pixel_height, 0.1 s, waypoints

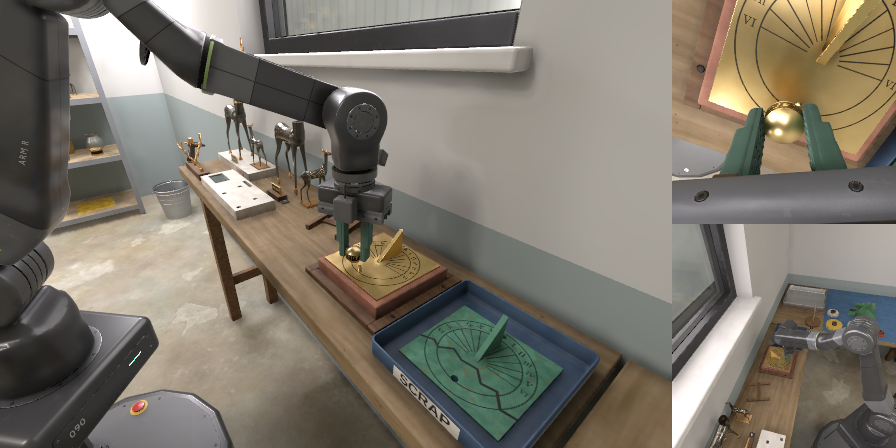R 22 307 471, -1 100 0, 89 1 -45, 29. Camera 383, -2 47 88, 100 3 0

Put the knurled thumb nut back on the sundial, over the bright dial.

R358253075500497500490
